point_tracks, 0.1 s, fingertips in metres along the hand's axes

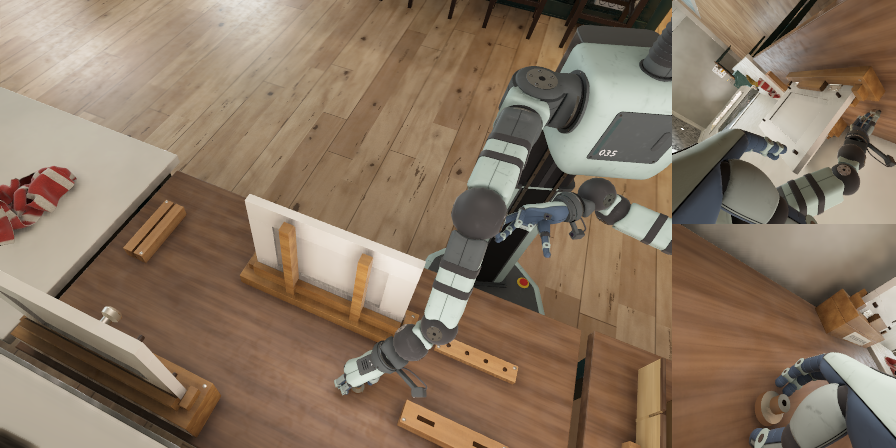R 49 360 961, -4 58 81, -97 17 -17, 46, tips 12 10 104, 20 69 105, 5 68 105, -9 34 55. L 382 42 884, -51 74 -43, 85 34 -41, 81, tips 13 10 103, 19 -86 105, 5 -90 106, -8 -33 56. Base. Camera 1007, 4 -58 -81
0: (362.0, 367.6, 0.864)
1: (371.0, 380.6, 0.967)
2: (342.7, 387.4, 0.956)
3 thumb: (0.012, 0.010, 0.104)
4 index: (0.020, 0.069, 0.105)
5 middle: (0.005, 0.068, 0.105)
6 ring: (-0.009, 0.034, 0.055)
10: (538.8, 201.2, 0.936)
11: (546.6, 252.3, 0.863)
12: (496.6, 234.6, 0.904)
13 thumb: (0.013, 0.010, 0.103)
14 index: (0.019, -0.086, 0.105)
15 middle: (0.005, -0.090, 0.106)
16 ring: (-0.008, -0.033, 0.056)
base: (0.000, 0.000, 0.000)

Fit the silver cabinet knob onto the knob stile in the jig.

0: (361.9, 367.7, 0.864)
1: (369.9, 381.0, 0.967)
2: (343.7, 387.3, 0.956)
3 thumb: (0.012, 0.014, 0.104)
4 index: (0.020, 0.065, 0.105)
5 middle: (0.005, 0.065, 0.105)
10: (538.9, 201.2, 0.936)
11: (546.8, 252.4, 0.863)
12: (496.8, 234.6, 0.904)
14 index: (0.020, -0.089, 0.104)
15 middle: (0.005, -0.090, 0.105)
